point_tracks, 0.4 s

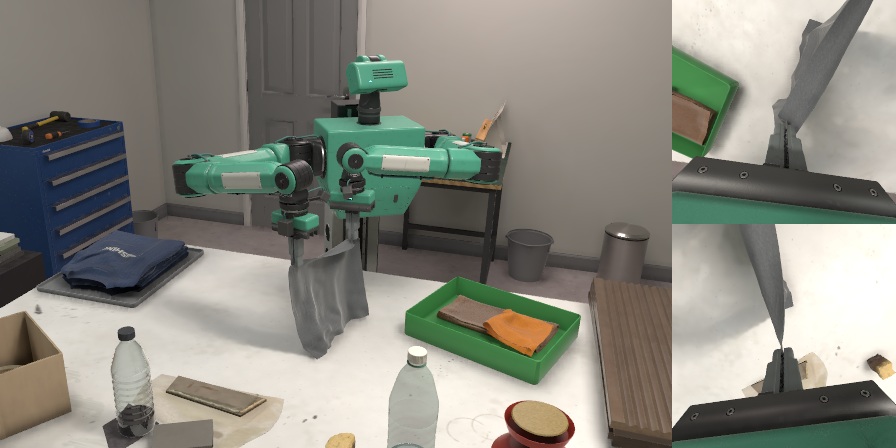R -94 88 1506, 2 94 33, 79 19 -58, 2. L 45 27 1674, 2 94 33, -94 -9 32, 3. Base. Camera 1687, 2 -94 -35
0: (293.8, 212.4, 1.466)
1: (292.4, 258.7, 1.513)
2: (299.3, 260.8, 1.500)
10: (351.4, 190.1, 1.634)
11: (347.9, 232.8, 1.677)
12: (355.9, 233.7, 1.670)
base: (0.000, 0.000, 0.000)

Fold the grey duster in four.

0: (281.0, 219.2, 1.498)
1: (280.1, 264.2, 1.545)
2: (287.4, 266.4, 1.531)
10: (338.9, 196.6, 1.665)
11: (336.2, 238.5, 1.708)
12: (343.8, 239.2, 1.701)
